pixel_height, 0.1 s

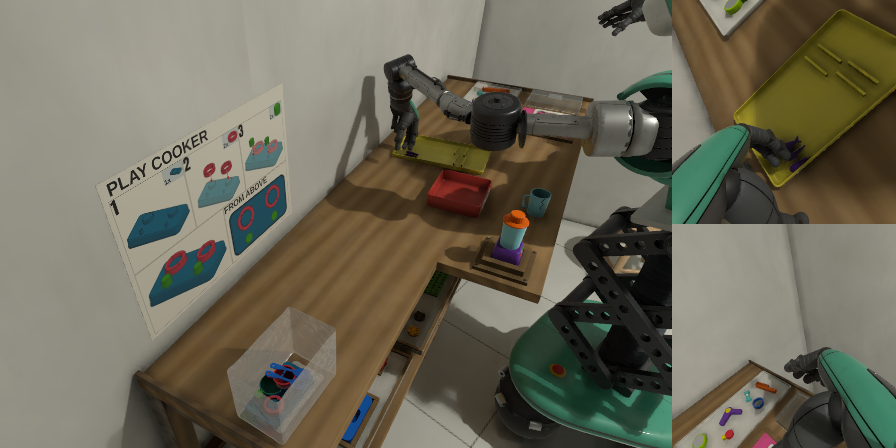R 799 344 1439, -75 64 14, 10 -10 99, 96, tips 15 -12 123, 21 106 124, 4 106 125, -13 107 122, -28 104 102. L 186 600 1181, -19 92 -33, -48 -38 -79, 60, tips 15 -10 124, 24 -84 125, 6 -84 126, -10 -40 66, -21 -39 60. Base. Camera 650, 0 60 80, 100 0 0

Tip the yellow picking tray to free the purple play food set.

R608024306t500500500 L402144049502500499501t500500500i499500500m500500500r500500500l500500499
